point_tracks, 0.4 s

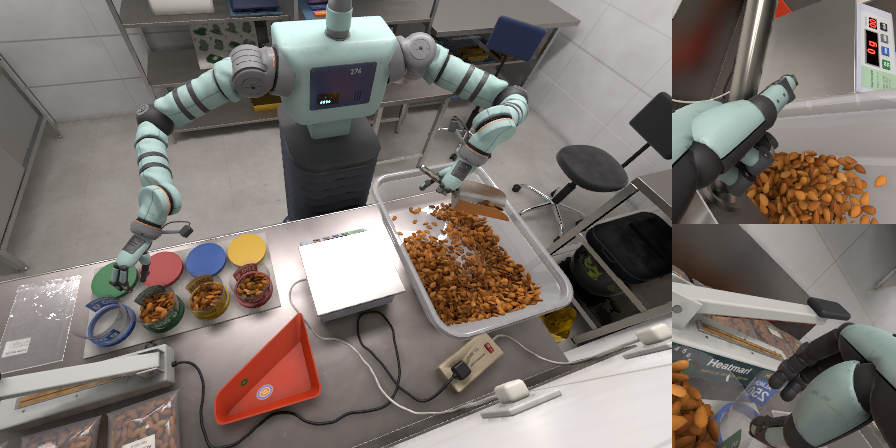R -470 138 718, -20 84 50, -38 40 -83, 24, tips 13 21 105, 18 58 105, 3 58 105. L 274 -83 809, -8 37 93, 53 -77 35, 0, tips 58 -77 68, 19 -38 48, 5 -37 45. Base. Camera 838, 7 -56 -82
0: (127.6, 240.1, 0.658)
1: (143.1, 276.7, 0.736)
2: (125.7, 287.2, 0.700)
3: (0.013, 0.021, 0.105)
4: (0.018, 0.058, 0.105)
5: (0.003, 0.058, 0.105)
10: (459.2, 167.2, 0.698)
11: (439.9, 188.8, 0.813)
12: (436.8, 194.3, 0.806)
13: (0.058, -0.077, 0.068)
14: (0.019, -0.038, 0.048)
15: (0.005, -0.037, 0.045)
base: (0.000, 0.000, 0.000)

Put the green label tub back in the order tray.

0: (107.1, 255.1, 0.634)
1: (128.5, 284.8, 0.724)
2: (107.4, 295.1, 0.693)
10: (459.2, 166.9, 0.698)
11: (440.0, 188.6, 0.813)
12: (436.9, 194.1, 0.806)
13: (0.054, -0.080, 0.067)
14: (0.019, -0.040, 0.047)
15: (0.005, -0.039, 0.044)
